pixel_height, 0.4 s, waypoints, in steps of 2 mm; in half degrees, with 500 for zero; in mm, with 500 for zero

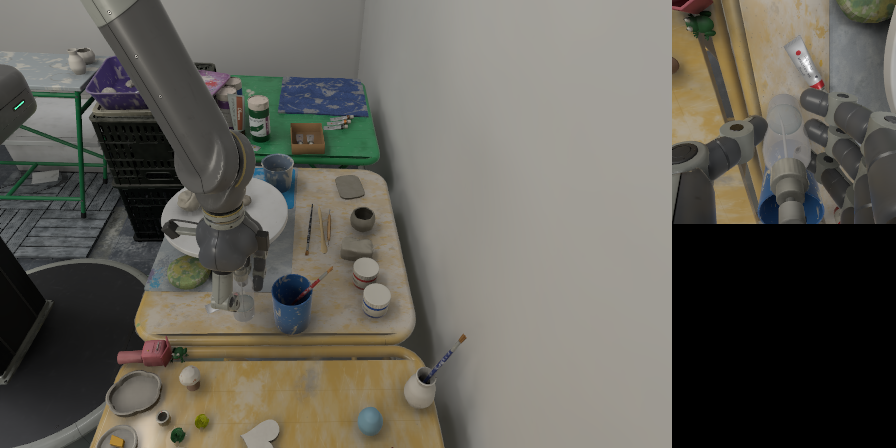R -143 590 454, 0 100 0, 13 0 99, 32, tips 0 -27 175, 30 22 177, 0 29 179, -30 21 177. Camera 1254, 4 68 73, 100 -6 0

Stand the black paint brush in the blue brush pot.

R215280342500500500485t500508498i500499499m500488497r500498500
